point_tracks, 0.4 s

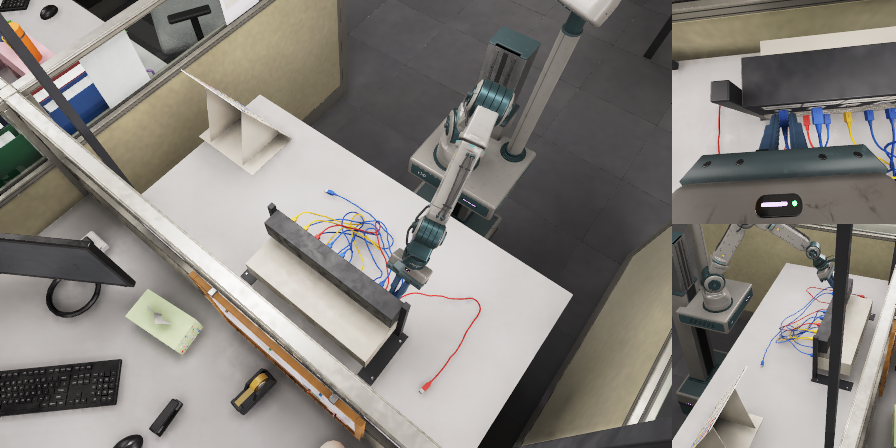R 166 193 1292, -31 77 56, -77 -55 34, 13. Base. Camera 1431, -4 -48 -88
0: (411.8, 261.0, 1.225)
1: (399.4, 295.9, 1.287)
2: (389.9, 288.8, 1.298)
base: (0.000, 0.000, 0.000)

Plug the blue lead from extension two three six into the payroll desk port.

0: (412.0, 260.5, 1.225)
1: (401.8, 297.0, 1.284)
2: (387.9, 286.7, 1.300)
